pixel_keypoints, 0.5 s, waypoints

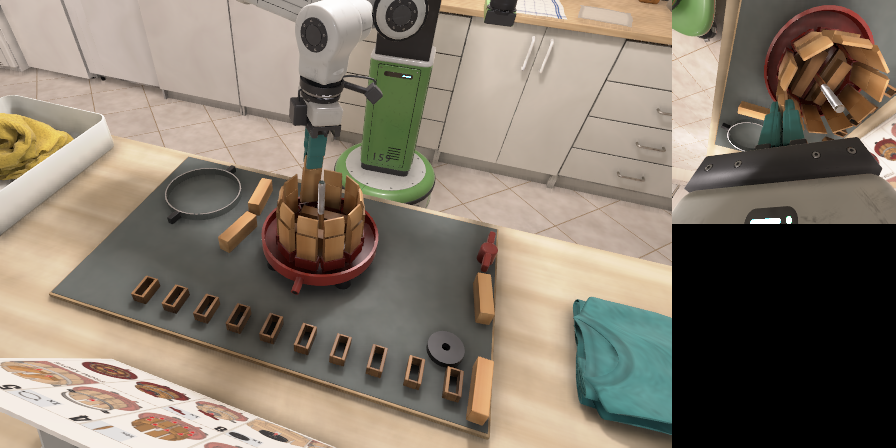R -41 -117 756, -13 73 67, 33 67 -67, 7. Base. Camera 614, 5 -72 -69

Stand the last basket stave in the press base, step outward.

R483315507474403503478411509 B500500500
